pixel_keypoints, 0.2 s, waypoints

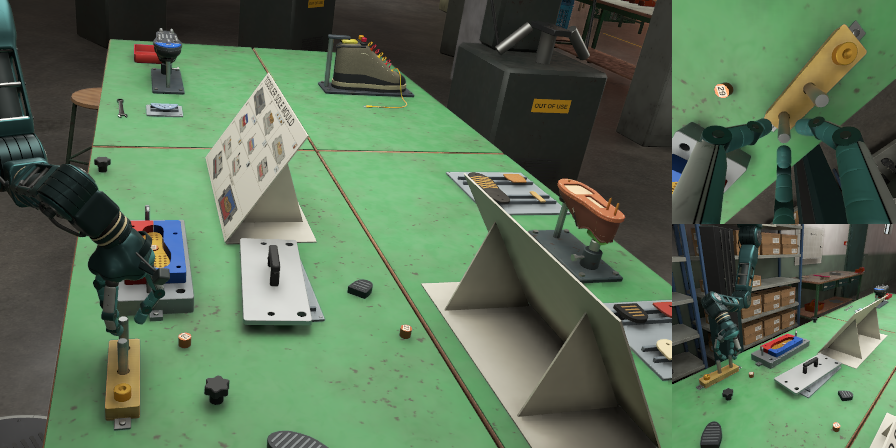R -347 154 1103, -12 89 44, -90 9 -42, 33, tips 0 -25 152, 21 12 152, -21 12 152. Base. Camera 746, 11 -89 -44

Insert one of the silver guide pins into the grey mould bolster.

R286549503306640504270648502i500501500m500500500 B500500500
